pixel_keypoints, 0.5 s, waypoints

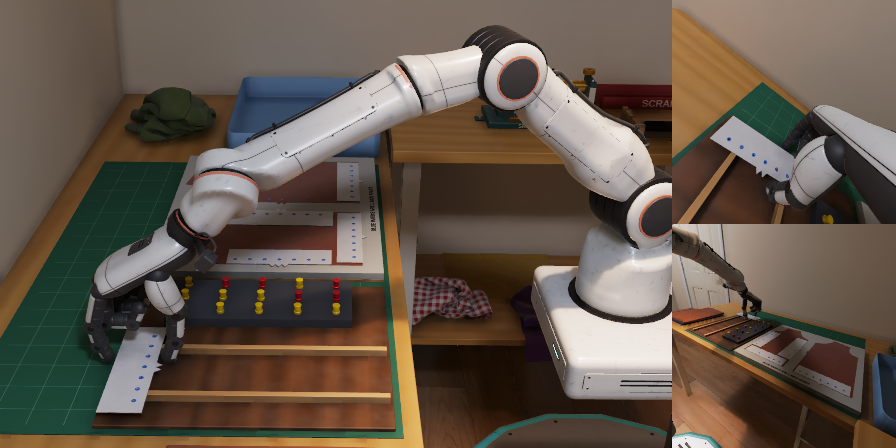R -285 182 1299, -3 89 46, -100 -2 -1, 43, tips 21 22 177, 21 111 178, 9 62 105, -14 57 93, -30 56 84. Base. Camera 785, 1 -89 -46

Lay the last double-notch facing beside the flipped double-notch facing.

R296580500316687500288686500t500508500i500492500m500500500l500500500 B500500500
